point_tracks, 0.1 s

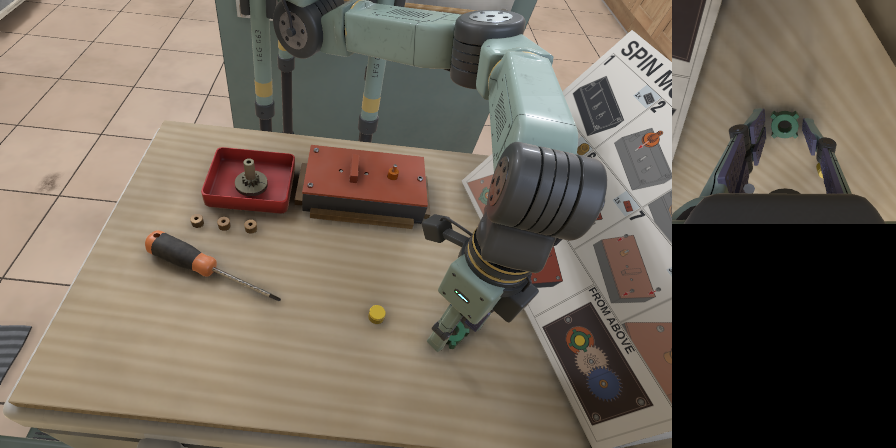R 149 127 526, -7 63 78, -76 47 -45, 48. Base. Camera 516, 7 -63 -78
0: (486.4, 273.3, 0.433)
1: (469.8, 309.0, 0.542)
2: (435.5, 340.0, 0.511)
base: (0.000, 0.000, 0.000)

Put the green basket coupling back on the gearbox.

0: (486.4, 273.3, 0.433)
1: (465.2, 313.2, 0.537)
2: (440.5, 335.5, 0.516)
